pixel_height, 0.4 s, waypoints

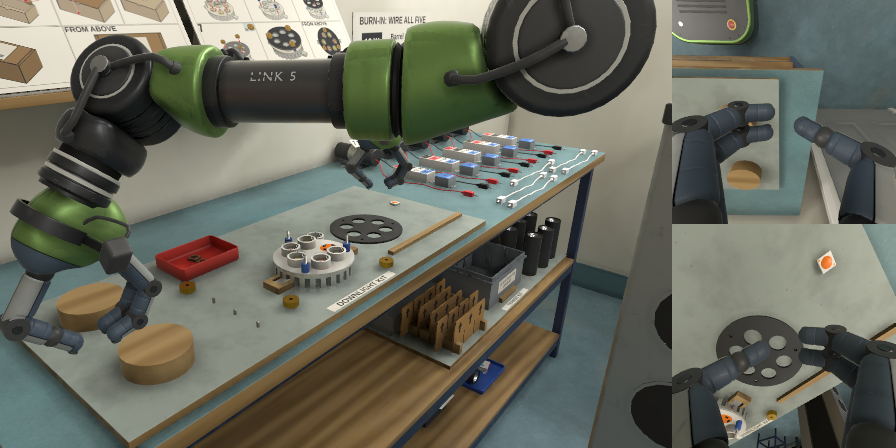R 92 347 1056, 3 100 0, 98 -3 19, 26, tips 0 -22 130, 12 21 131, -12 21 131. L -226 291 415, 0 100 0, -71 0 -71, 18, tips 0 18 130, 12 -17 130, -12 -17 131. Base. Camera 425, 0 38 93, 100 0 0

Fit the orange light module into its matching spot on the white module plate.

R392181070501603500501t500500500i500499499m500500500 L094342135500500500499t500500499i500500500m500500500 B500500500
